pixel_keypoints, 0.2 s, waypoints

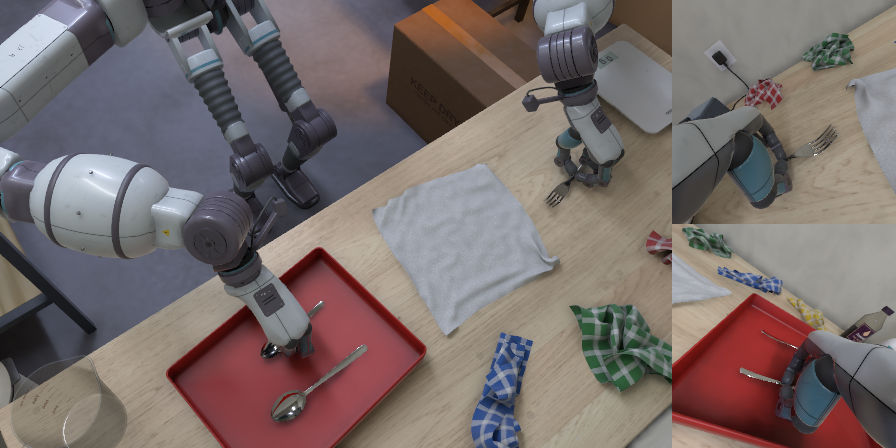R -80 187 973, 0 50 86, 58 70 -41, 0, tips 24 46 133, 28 67 135, 9 54 80. L 466 -94 1135, 0 51 86, -74 -58 34, 0, tips 24 -47 133, 27 -68 135, 9 -55 84. Base. Camera 1790, 0 -50 -87

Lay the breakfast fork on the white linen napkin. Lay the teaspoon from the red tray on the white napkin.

R446625500t501504498i500497498m500501498 L760369501732423501741432501t501497499i501504498m500500500 B500500500
